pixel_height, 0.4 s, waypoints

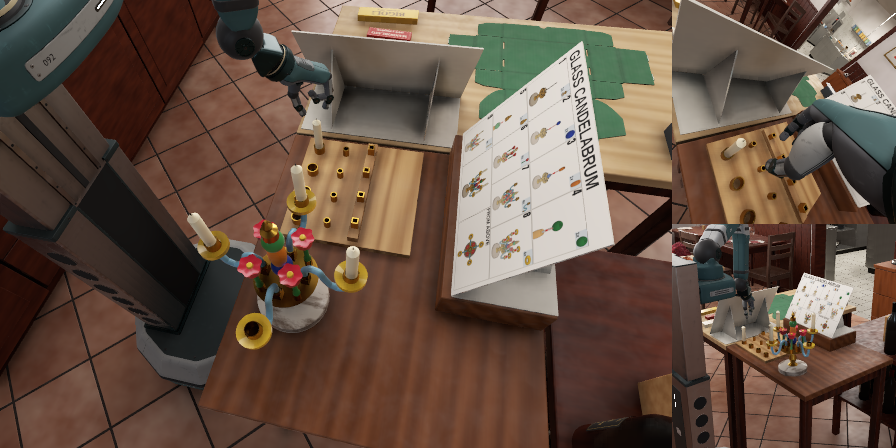R -74 595 653, 0 100 0, 94 0 35, 22, tips 15 21 124, 15 72 126, 6 44 74. Base. Camera 799, -4 86 52, 100 5 0

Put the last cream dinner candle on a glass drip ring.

R315110153500491500499t500500500i500500500m500499500 B500500500
